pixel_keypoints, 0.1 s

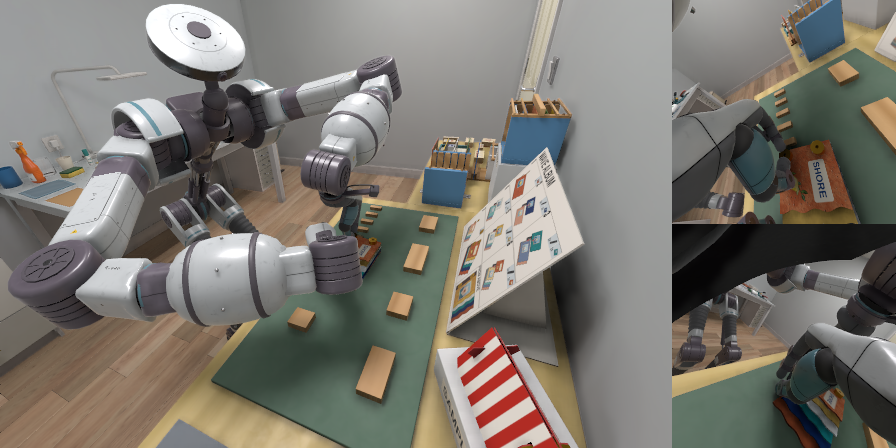R -37 94 740, 0 55 84, -14 -83 54, 4, tips 22 46 154, 29 71 155, 6 70 154. L 41 32 813, 6 87 49, -23 49 -84, 5, tips 24 -38 133, 27 -71 136, 9 -56 79. Camera 506, -7 -84 -53

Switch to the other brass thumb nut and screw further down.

R482518500485563497484547503t500500500i500499500m500499500 L512454496514517501515513492t500501500i500499500m500500500
